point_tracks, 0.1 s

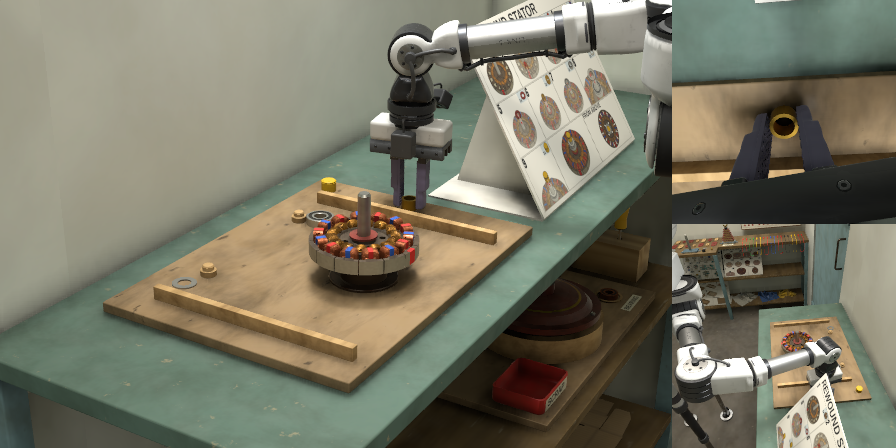R 109 -38 1655, 1 92 40, 93 15 -35, 24. Base. Camera 656, 0 -92 -40
0: (410.4, 119.8, 1.607)
1: (394.9, 195.2, 1.663)
2: (422.9, 199.3, 1.648)
base: (0.000, 0.000, 0.000)

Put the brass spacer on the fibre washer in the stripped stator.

0: (410.5, 119.6, 1.607)
1: (402.4, 196.1, 1.659)
2: (415.4, 198.0, 1.652)
